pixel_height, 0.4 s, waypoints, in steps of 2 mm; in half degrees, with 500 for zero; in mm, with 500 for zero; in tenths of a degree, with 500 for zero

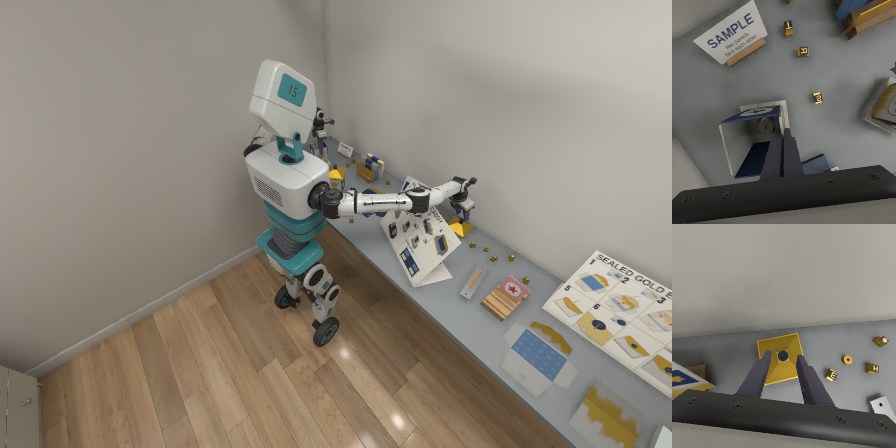R 606 1007 1002, 39 90 18, 41 0 -91, 46. L -127 996 1601, 0 100 0, 36 0 -93, 2. Base. Camera 1909, -2 72 69, 100 3 0

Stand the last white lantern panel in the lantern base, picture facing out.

R462214451 L320151456501500501527 B500500500
